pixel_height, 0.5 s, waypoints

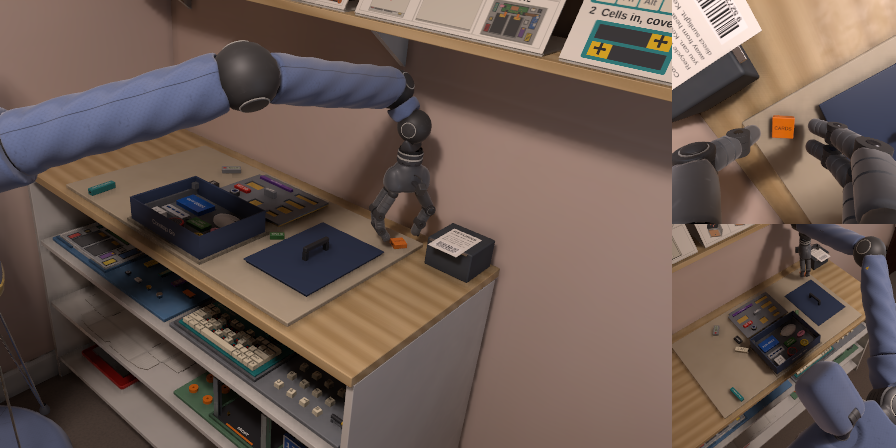R 208 724 1371, -1 100 0, -96 0 -27, 61, tips 0 -42 177, 15 41 178, -15 41 178. Base. Camera 782, 3 47 88, 100 -7 0

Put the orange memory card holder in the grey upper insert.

R398233043500500500484t500509500i500492500m500491500 B500500500
